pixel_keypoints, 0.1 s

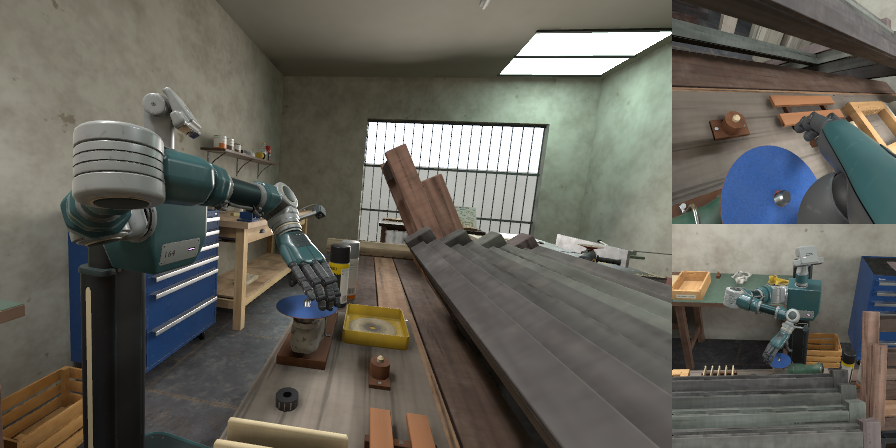R -50 152 621, 3 99 11, 60 6 -80, 96, tips 15 -34 108, 21 125 111, 4 125 112, -12 126 108, -29 121 88. Base. Camera 354, 7 -99 -11

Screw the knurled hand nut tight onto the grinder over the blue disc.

R466506470457587470492602476t501501503i499500500m500499500r500501499l500500500 B500500500
